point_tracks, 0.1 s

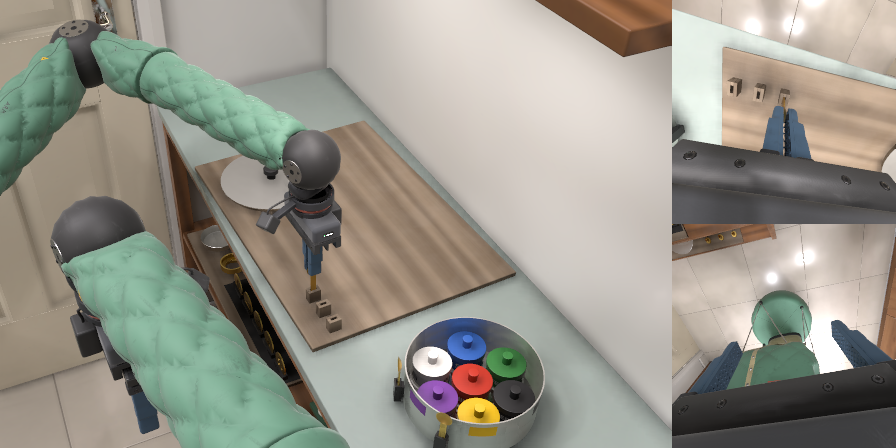R -229 178 906, -1 77 63, 45 57 -69, 110. L -38 67 1315, -1 77 63, -46 -56 69, 4. Base. Camera 975, 1 -77 -63
0: (114.0, 305.5, 0.830)
1: (116.3, 342.4, 0.951)
2: (148.5, 423.8, 0.861)
10: (310.8, 206.1, 1.240)
11: (308.6, 259.6, 1.324)
12: (315.0, 268.4, 1.307)
base: (0.000, 0.000, 0.000)

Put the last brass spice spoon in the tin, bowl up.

0: (113.8, 305.3, 0.830)
1: (116.2, 342.3, 0.951)
2: (148.4, 423.7, 0.861)
10: (310.5, 199.9, 1.232)
11: (308.9, 254.8, 1.314)
12: (314.3, 262.1, 1.301)
